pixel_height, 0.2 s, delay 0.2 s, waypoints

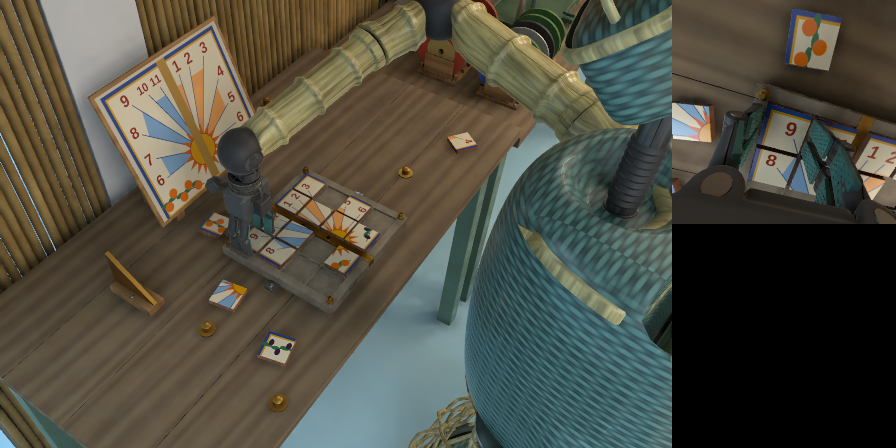R -171 1046 920, 0 100 0, 56 0 83, 61. Base. Camera 1095, 0 74 67, 100 0 0

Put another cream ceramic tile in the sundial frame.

R252233048500500500499 B500500500
